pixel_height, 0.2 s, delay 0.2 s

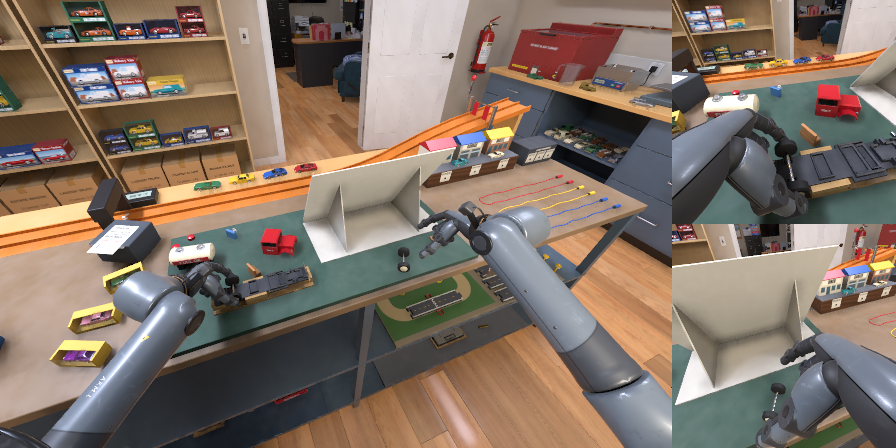R 220 472 498, -62 77 11, 26 7 96, 59, tips 17 -4 124, 28 97 125, 6 44 75, -13 40 67. L -258 555 413, 49 85 20, 47 -7 -88, 45, tips 17 -5 124, 27 -88 125, 6 -44 72, -13 -40 64. Base. Camera 618, 0 65 76, 100 0 0

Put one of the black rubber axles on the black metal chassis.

R424239147500500500501t500499500i500500500m500499501r500500500 L230290053500501499499t500499500i500500500m500500500r500500500
